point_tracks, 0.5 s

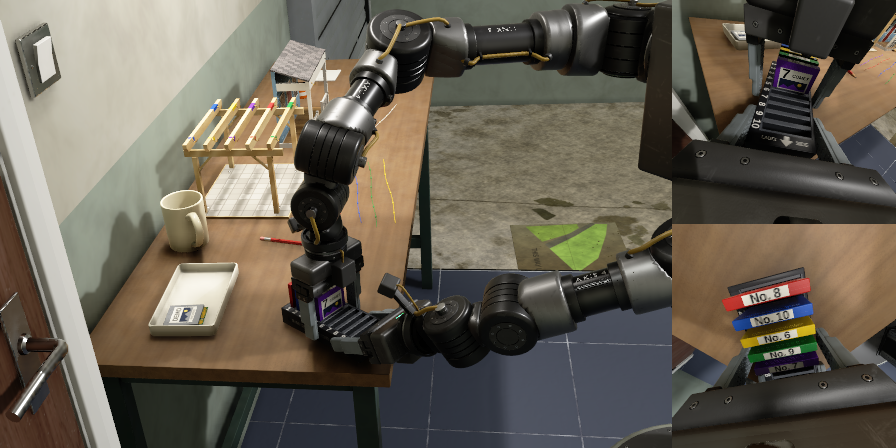R -5 145 1282, 9 87 48, 69 -40 60, 85. L 34 163 1249, -62 10 78, 69 -40 60, 75. Camera 770, -8 -87 -48
0: (325.0, 250.1, 1.225)
1: (308.4, 331.6, 1.251)
2: (354.6, 300.3, 1.314)
10: (411.5, 330.3, 1.155)
11: (377.7, 315.3, 1.277)
12: (335.7, 345.0, 1.221)

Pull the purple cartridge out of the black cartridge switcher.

0: (324.6, 230.7, 1.211)
1: (307.7, 313.5, 1.238)
2: (354.5, 282.8, 1.300)
10: (411.6, 330.4, 1.156)
11: (375.6, 316.9, 1.275)
12: (338.1, 343.5, 1.224)
